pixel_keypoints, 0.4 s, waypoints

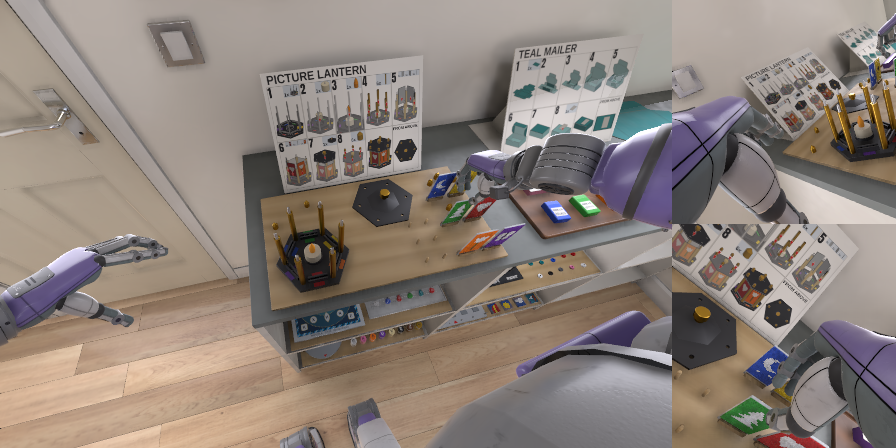R 295 -69 594, 7 50 87, -23 -84 50, 22, tips 15 28 125, 23 65 125, 6 65 125, -10 40 66. L -312 97 431, 38 29 88, -34 93 -16, 96, tips 15 12 123, 21 -106 124, 4 -106 125, -13 -107 122. Base. Head -21 55. Camera 1401, 0 -58 -82

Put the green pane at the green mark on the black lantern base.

R649410542632476533622451537t500500500i500501500r500500500 L207575500 B500500500
